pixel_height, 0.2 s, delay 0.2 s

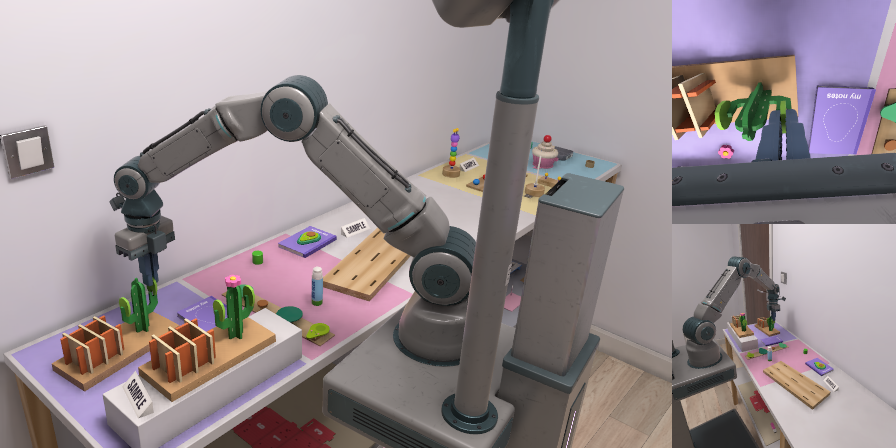R -365 706 1150, 0 100 0, 58 -1 81, 4. Base. Camera 831, 1 45 90, 100 -2 0

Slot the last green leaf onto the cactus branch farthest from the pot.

R150283111500500500496 B500500500
